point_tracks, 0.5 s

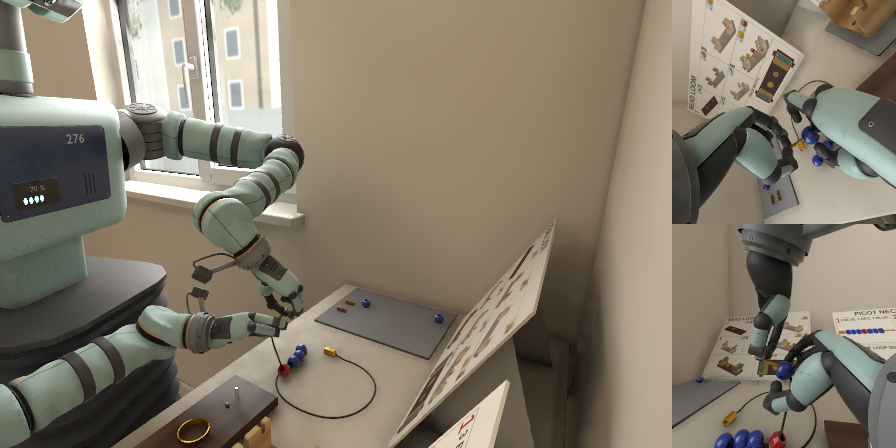R -93 182 635, 82 28 50, 57 -36 -74, 19, tips 14 17 90, 14 61 91, 6 37 62. L -88 158 656, 3 81 59, -94 -18 29, 0, tips 15 -31 91, 18 -42 92, 5 -38 53. Base. Camera 1242, 0 -96 -27
0: (211.5, 318.4, 0.576)
1: (275.4, 330.9, 0.650)
2: (286.0, 327.5, 0.621)
3: (0.014, 0.017, 0.090)
4: (0.014, 0.061, 0.091)
5: (0.006, 0.037, 0.062)
10: (276.9, 262.1, 0.585)
11: (280.2, 311.1, 0.658)
12: (290.4, 314.0, 0.653)
13: (0.015, -0.031, 0.091)
14: (0.018, -0.042, 0.092)
15: (0.005, -0.038, 0.053)
base: (0.000, 0.000, 0.000)

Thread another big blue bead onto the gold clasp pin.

0: (211.4, 318.5, 0.575)
1: (275.3, 331.0, 0.650)
2: (286.0, 327.6, 0.620)
4: (0.014, 0.062, 0.091)
10: (266.5, 270.6, 0.563)
11: (278.9, 308.4, 0.654)
12: (289.2, 310.8, 0.649)
13: (0.015, -0.036, 0.088)
14: (0.017, -0.037, 0.088)
